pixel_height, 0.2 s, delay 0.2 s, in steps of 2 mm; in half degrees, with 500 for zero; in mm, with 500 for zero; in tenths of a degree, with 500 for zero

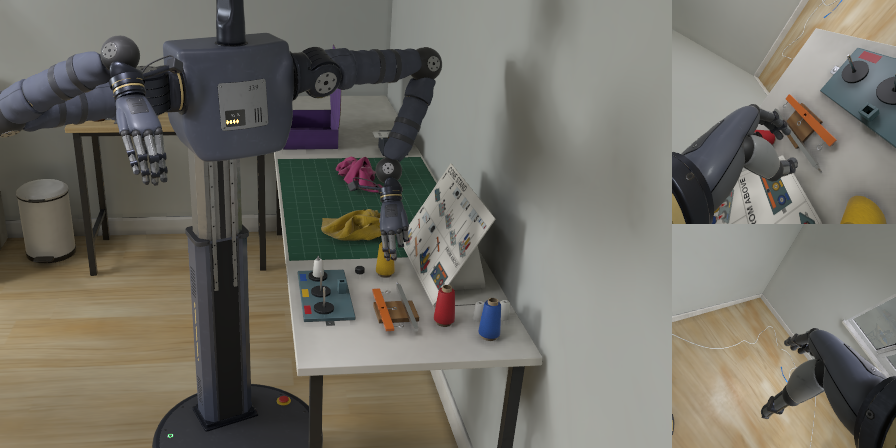R -342 544 1407, 0 100 0, 47 0 -88, 96, tips 15 -12 123, 21 106 124, 4 106 125, -13 107 122, -28 104 102. L 175 975 1919, 17 98 8, 6 -9 99, 38, tips 14 -21 124, 24 -73 125, 7 -73 125, -10 -40 66, -21 -39 59. Base. Camera 1903, 1 42 91, 100 -2 0

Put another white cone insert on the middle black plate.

R151166679 L425258463500464492499t500500500i500500500m500500500r500500500l500500500 B500500500
